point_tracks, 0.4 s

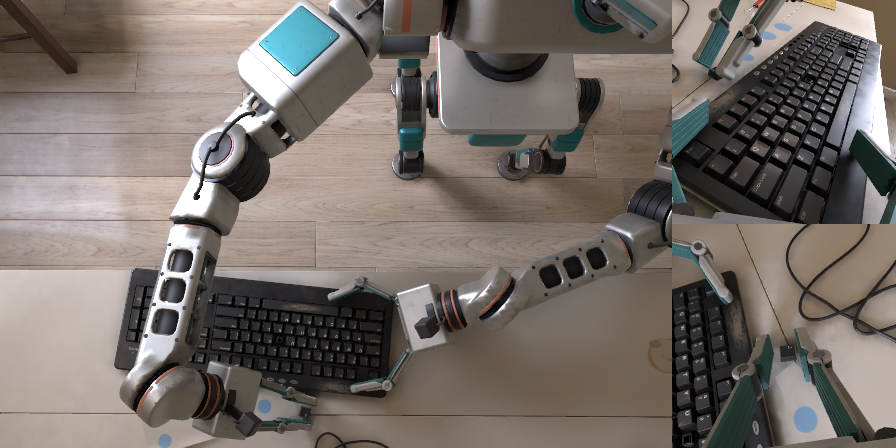R -55 303 978, 69 32 65, -23 95 -23, 26. L 9 195 1006, -90 32 31, -25 -94 23, 141. Camera 1047, -1 -24 -97
0: (242.2, 401.4, 0.900)
1: (304.5, 396.7, 0.983)
2: (297.6, 425.7, 0.973)
10: (408.1, 321.8, 0.968)
11: (328.4, 293.8, 1.025)
12: (353.0, 389.8, 0.987)

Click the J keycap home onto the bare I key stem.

0: (241.9, 402.6, 0.905)
1: (302.7, 403.2, 0.986)
2: (298.4, 421.3, 0.979)
10: (406.3, 326.0, 0.991)
11: (329.0, 300.7, 1.050)
12: (354.8, 392.7, 1.013)
